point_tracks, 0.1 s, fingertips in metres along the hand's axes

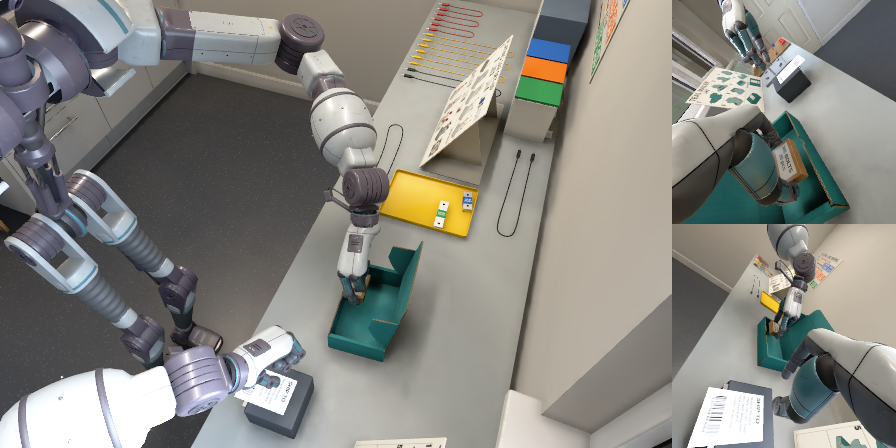R -104 290 958, 23 61 76, 66 -67 34, 19, tips 21 30 153, 23 86 155, 8 54 93. L 58 147 1164, 21 65 73, 29 -75 59, 41, tips 22 -17 153, 21 -101 155, 9 -56 79. Base. Camera 1878, -1 -61 -79
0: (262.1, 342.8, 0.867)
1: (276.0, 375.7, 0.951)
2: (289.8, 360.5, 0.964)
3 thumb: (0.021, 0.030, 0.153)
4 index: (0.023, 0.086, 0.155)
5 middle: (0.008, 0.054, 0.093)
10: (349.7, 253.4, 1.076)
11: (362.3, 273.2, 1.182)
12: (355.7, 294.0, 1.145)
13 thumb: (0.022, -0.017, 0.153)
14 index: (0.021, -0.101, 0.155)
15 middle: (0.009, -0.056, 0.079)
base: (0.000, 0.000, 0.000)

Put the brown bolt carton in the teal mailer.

0: (262.5, 343.2, 0.866)
1: (276.4, 376.1, 0.951)
2: (290.3, 360.7, 0.964)
3 thumb: (0.022, 0.030, 0.153)
4 index: (0.022, 0.086, 0.155)
5 middle: (0.008, 0.055, 0.093)
10: (348.4, 264.7, 1.108)
11: (360.1, 285.6, 1.208)
12: (355.2, 301.0, 1.181)
13 thumb: (0.023, -0.041, 0.150)
14 index: (0.024, -0.076, 0.151)
